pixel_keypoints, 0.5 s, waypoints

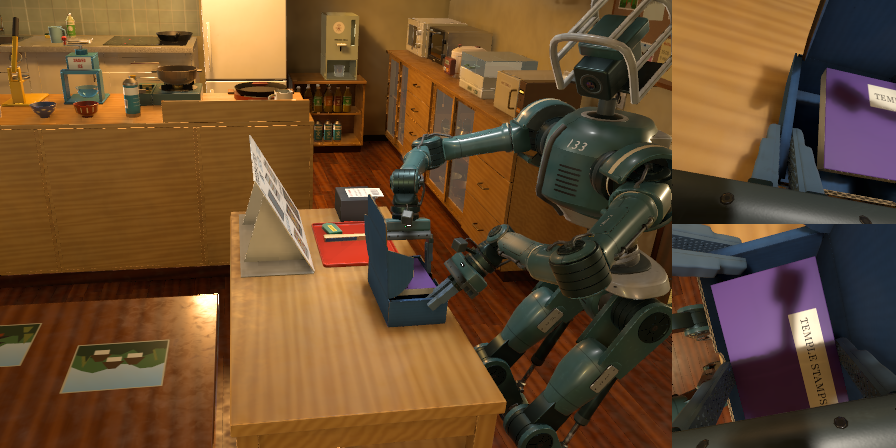R 167 108 1482, 1 99 10, -99 3 -16, 100. L 217 176 1390, -74 66 16, -16 -40 90, 10. Base. Camera 847, 3 -92 -40

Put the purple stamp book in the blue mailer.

R566520513588592512544595513 L635563500593610497596619502 B500500500
